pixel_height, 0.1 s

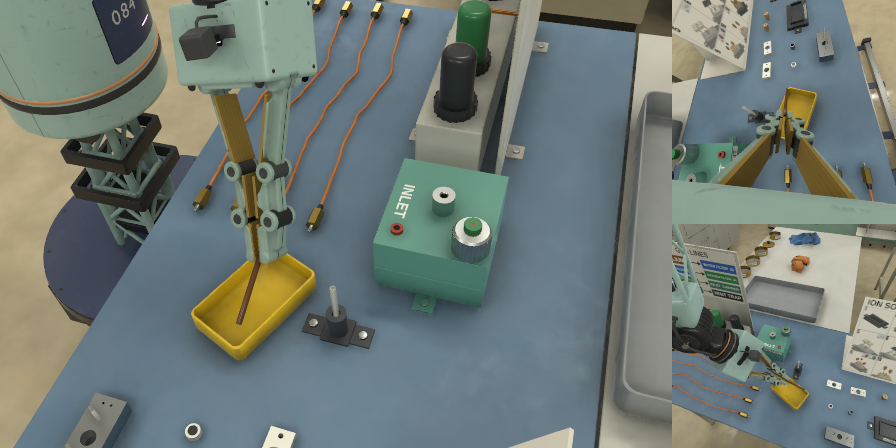R -114 562 456, 2 81 -58, -85 32 42, 4. Camera 646, -5 76 64, 100 7 0

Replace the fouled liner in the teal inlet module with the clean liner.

R268250063502500502496
